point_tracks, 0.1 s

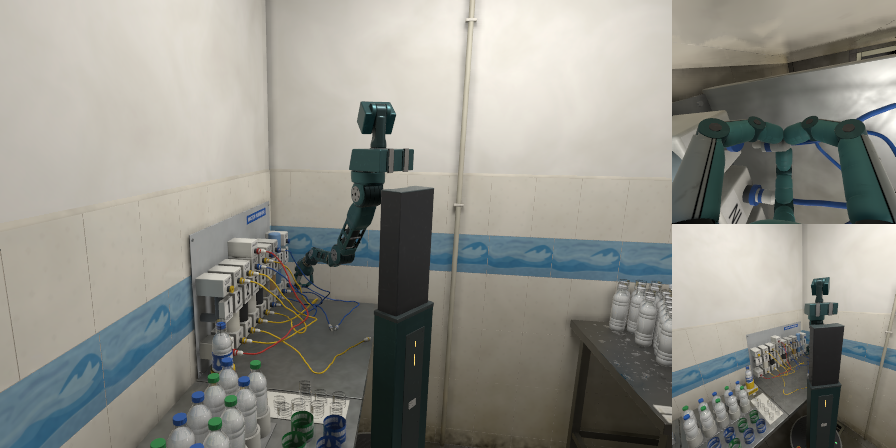R -188 335 2224, -21 91 35, 60 40 -69, 9, tips 0 -10 135, 7 4 135, -17 10 137. Base. Camera 849, 1 -98 -20
0: (303.8, 266.4, 2.183)
1: (298.0, 285.0, 2.234)
2: (301.0, 287.8, 2.215)
3: (0.000, -0.010, 0.135)
4: (0.007, 0.004, 0.135)
5: (-0.017, 0.010, 0.137)
base: (0.000, 0.000, 0.000)

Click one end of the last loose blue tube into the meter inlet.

0: (302.1, 267.0, 2.189)
1: (296.8, 285.8, 2.238)
2: (298.8, 287.8, 2.224)
3: (0.000, 0.004, 0.124)
4: (-0.012, -0.007, 0.116)
5: (0.010, -0.006, 0.115)
